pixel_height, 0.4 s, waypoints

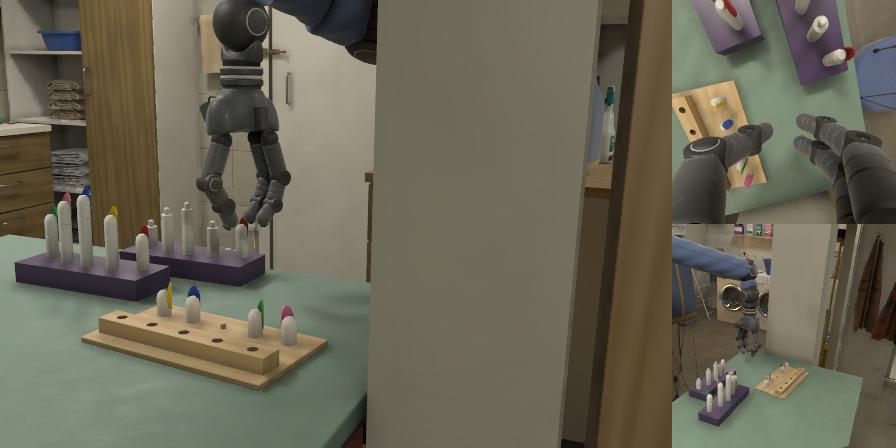R -130 208 996, 0 100 -2, 70 1 71, 25, tips 0 -25 177, 15 24 178, -15 23 178. Camera 341, 0 22 98, 100 -2 0

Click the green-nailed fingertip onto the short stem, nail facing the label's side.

R250248115501489501501i500500500m500500500
